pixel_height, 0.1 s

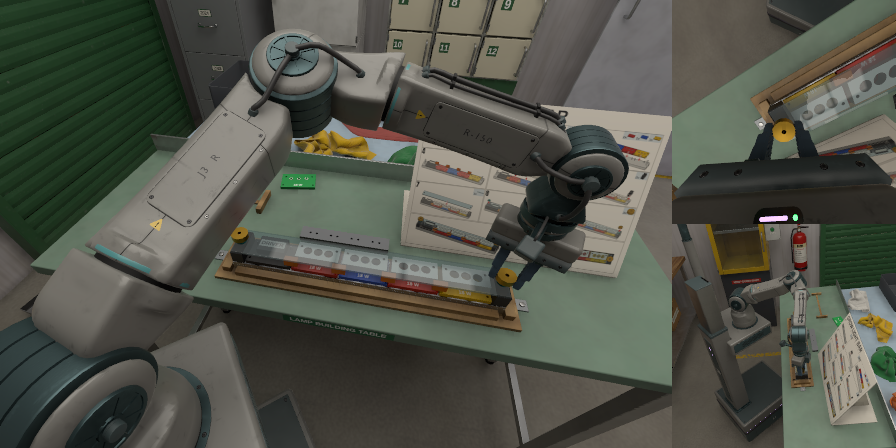R 293 431 315, 0 100 0, -81 0 58, 29. Base. Camera 509, 1 71 71, 100 -1 0

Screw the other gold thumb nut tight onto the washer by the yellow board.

R506275078500457500512 B500500500
